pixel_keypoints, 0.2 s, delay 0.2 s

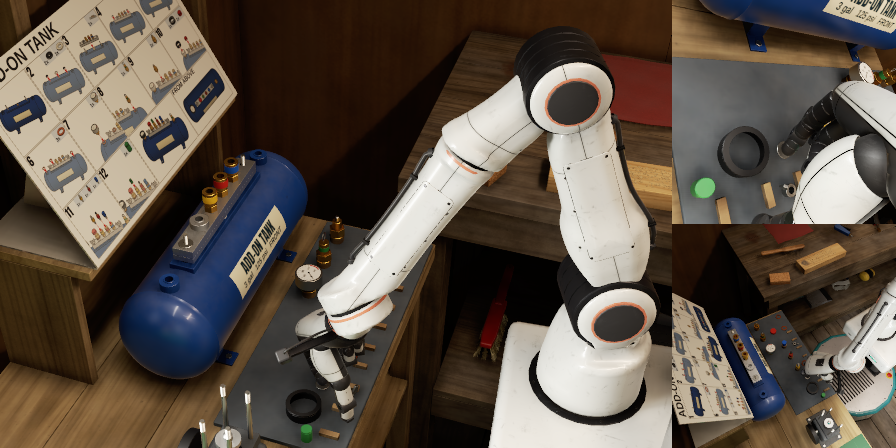R -5 267 1620, 16 83 53, -40 -43 81, 50, tips 21 17 177, 21 115 178, 9 62 105, -14 57 93, -30 56 84. Base. Camera 1263, 1 -78 -63

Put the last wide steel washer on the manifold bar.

R473659502496766501478727503t501500500i500503501m500500500r500500500l500500499 B500500500
